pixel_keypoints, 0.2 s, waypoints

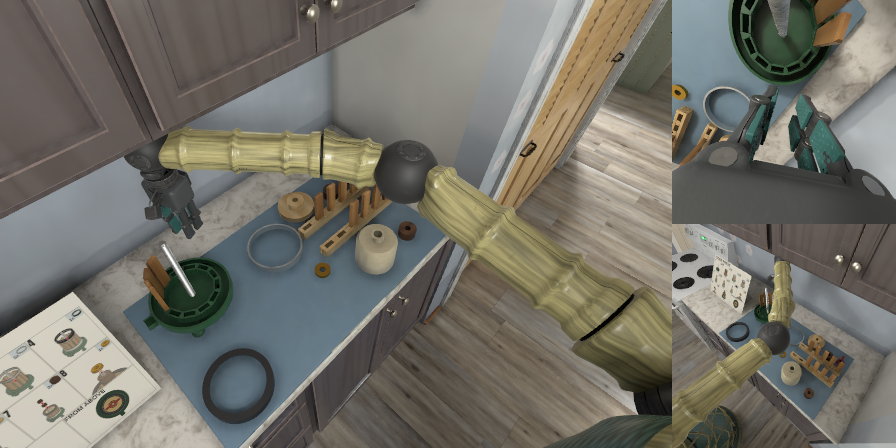R -350 0 896, 1 62 79, -92 -31 25, 26. Base. Camera 923, 0 -63 -78

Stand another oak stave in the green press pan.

R357434527380492523365482524 B500500500
